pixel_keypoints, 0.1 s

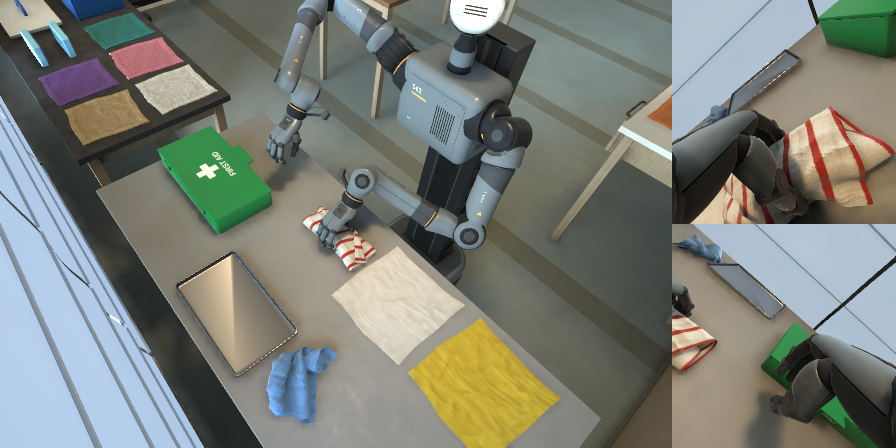R -155 -216 1363, -2 62 79, -72 53 -44, 30, tips 16 24 123, 26 70 124, 6 70 125, -15 70 121. L -12 32 1334, -3 60 80, 73 -54 43, 70, tips 17 8 123, 26 -79 125, 6 -79 125, -15 -78 121. Base. Camera 1106, 3 -60 -80

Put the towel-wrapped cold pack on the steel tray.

R448354500456394498446403502t500500500i500500500m500500500r500500500 L496474492503501491486520495t501469502i499517497m500509498r500505499 B500500500
